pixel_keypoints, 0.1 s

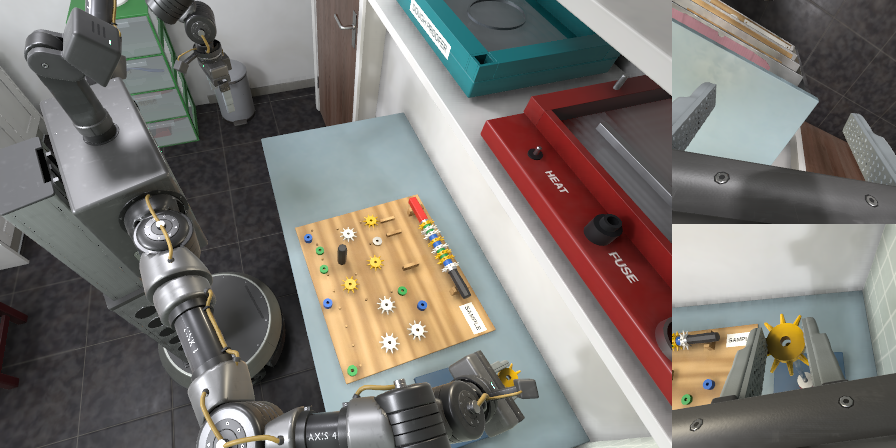R 304 269 648, 73 5 68, 42 76 -50, 31. L -327 -366 1056, -1 55 83, -54 -71 46, 110. Base. Camera 1017, 1 -55 -83

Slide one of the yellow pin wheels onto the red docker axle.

R638754507667719493674735517 L374250500 B500500500
